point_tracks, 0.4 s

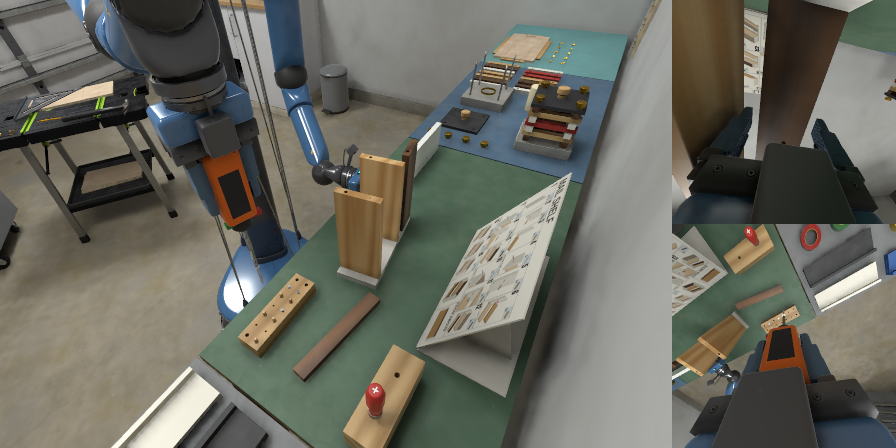R -132 -39 439, 7 72 69, -80 45 -39, 46. L 164 -101 962, 89 23 -39, 44 -65 62, 86. Base. Camera 1557, -7 -71 -70
0: (196.9, 100.2, 0.357)
1: (253.4, 181.5, 0.452)
2: (205.0, 203.6, 0.427)
10: (354.8, 178.1, 1.008)
11: (400.9, 175.1, 0.995)
12: (388.2, 197.7, 0.929)
base: (0.000, 0.000, 0.000)

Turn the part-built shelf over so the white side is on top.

0: (196.2, 98.2, 0.357)
1: (249.7, 181.5, 0.450)
2: (208.0, 200.4, 0.428)
10: (329.7, 174.1, 1.044)
11: (370.5, 177.3, 1.006)
12: (359.2, 191.1, 0.971)
